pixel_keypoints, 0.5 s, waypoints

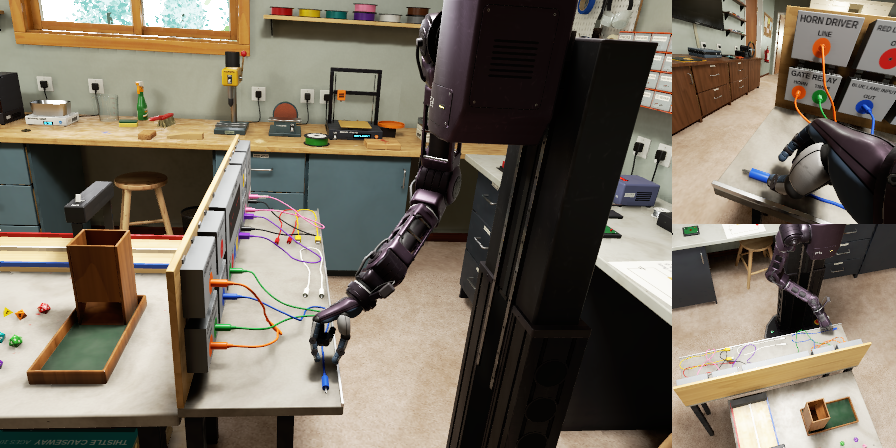R -17 245 906, -12 98 -18, -99 -13 -5, 11, tips 12 23 104, 13 56 105, 5 37 62, -8 34 55, -18 32 50. Base. Camera 611, 6 -93 -38

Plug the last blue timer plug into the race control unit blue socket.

R496624491498724492478721491t500500500i500501500m500500500r500500500l500500500 B500500500
